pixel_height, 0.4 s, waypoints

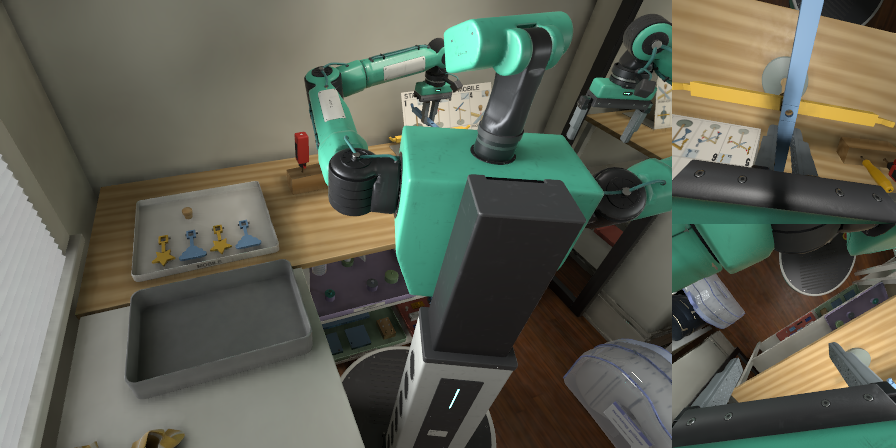R 610 422 805, 0 100 0, -100 0 9, 110. L 316 582 1195, 0 100 0, -95 0 -32, 17. Base. Camera 890, 1 66 75, 100 -2 0

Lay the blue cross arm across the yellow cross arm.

R598134468500500500500 L426120298500501500483 B500501500
